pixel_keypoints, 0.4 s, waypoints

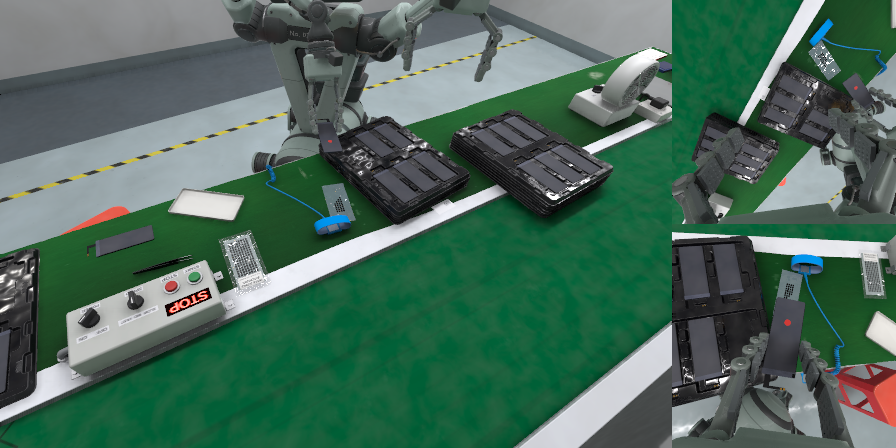R -24 -249 880, 6 94 34, -97 13 -18, 47. L 195 -276 641, -2 66 76, -96 -22 16, 116. Camera 631, 2 -65 -76

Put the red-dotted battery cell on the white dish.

R467290468472371457451364481 L623164500
